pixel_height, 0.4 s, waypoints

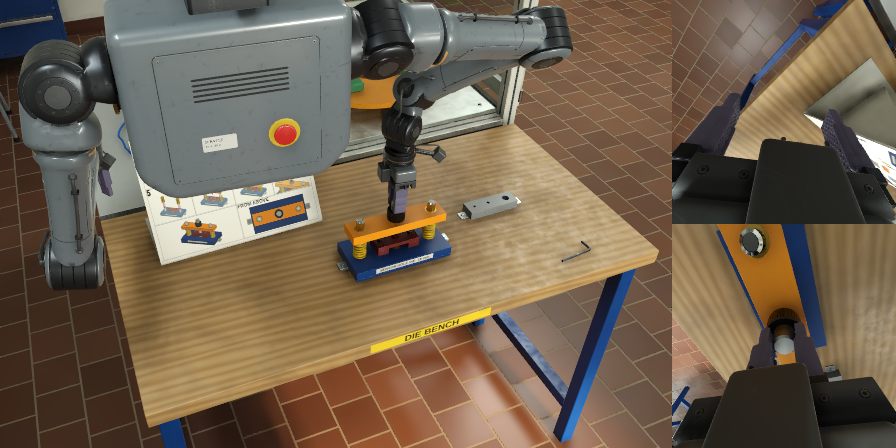R 138 988 1252, 0 100 0, -26 0 97, 24. L -553 949 1210, 0 100 0, 56 0 83, 94. Base. Camera 1144, 0 64 77, 100 0 0

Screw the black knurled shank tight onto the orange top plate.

R396202156501603499476 L088200195 B500500500
